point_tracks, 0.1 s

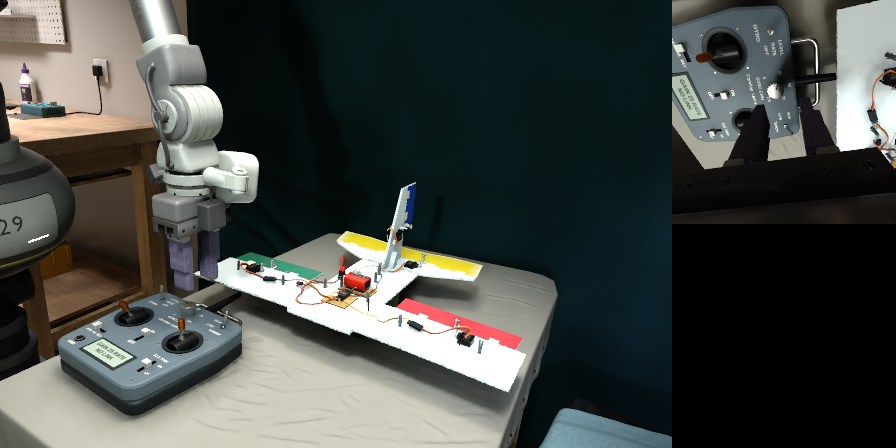R -197 72 695, -4 95 32, 53 -26 81, 36. Camera 412, 5 -94 -33
0: (190.9, 191.9, 0.656)
1: (180.2, 280.8, 0.672)
2: (210.2, 267.3, 0.718)

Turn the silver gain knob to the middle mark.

0: (181.8, 198.1, 0.658)
1: (170.7, 286.5, 0.674)
2: (201.2, 272.9, 0.720)
